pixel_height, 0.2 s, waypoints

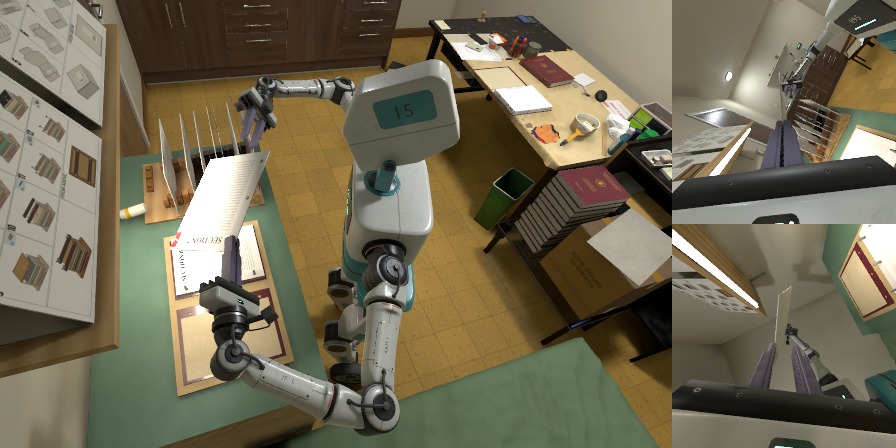R -164 740 820, -7 -3 -100, 55 83 -6, 29. L -151 717 452, -15 3 99, 55 83 6, 2. Base. Camera 1151, 9 80 59, 99 -12 0

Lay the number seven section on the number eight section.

R248138412500500500500 L237238449500509500498
